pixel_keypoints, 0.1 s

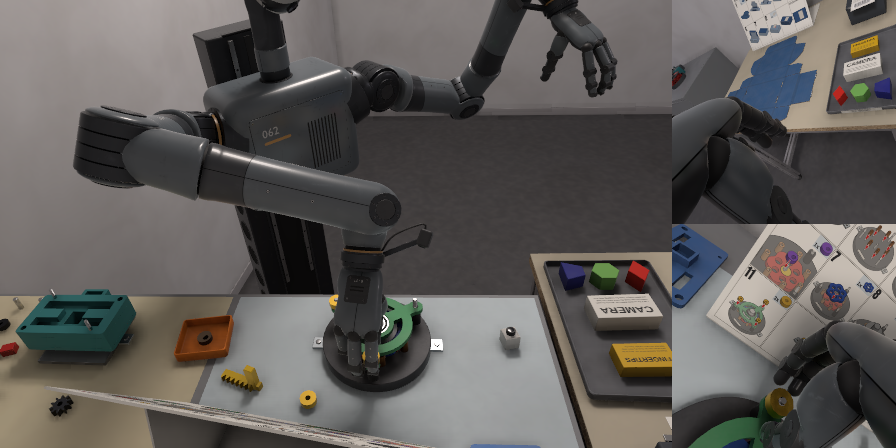R 55 198 720, 12 80 58, -28 59 -76, 36, tips 16 20 123, 26 73 124, 6 73 125, -13 40 67. L 480 -291 957, 12 80 58, -53 -45 72, 96, tips 17 13 122, 29 -106 123, 6 -107 125, -18 -107 121. Base. Camera 663, -12 -80 -58

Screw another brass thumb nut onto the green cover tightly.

R526608500529668505538714495t500500500i500501500m500500500r500500499 L743195499708278500758297499 B500500500
